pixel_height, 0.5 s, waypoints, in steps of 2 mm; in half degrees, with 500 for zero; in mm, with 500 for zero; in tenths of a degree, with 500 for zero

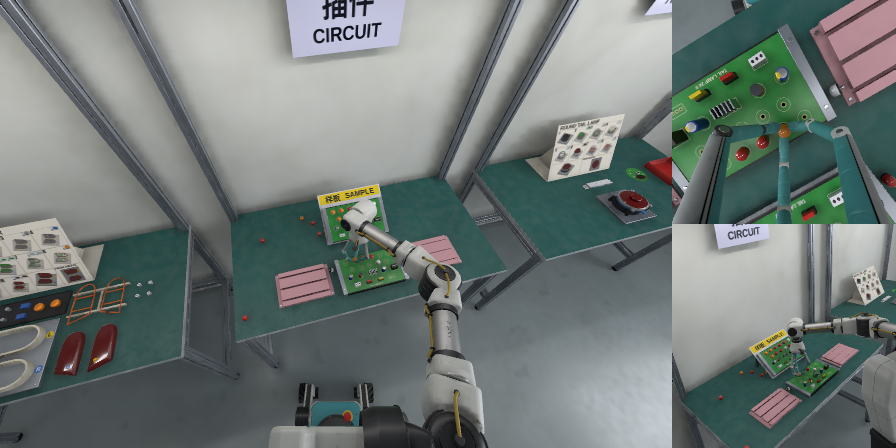R 80 1080 582, -7 99 -14, -70 6 71, 13, tips 0 -12 198, 11 7 199, -12 7 199. Base. Camera 1881, 0 81 58, 100 0 0

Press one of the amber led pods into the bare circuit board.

R354258399500500500532t500528488i460476476m542476475
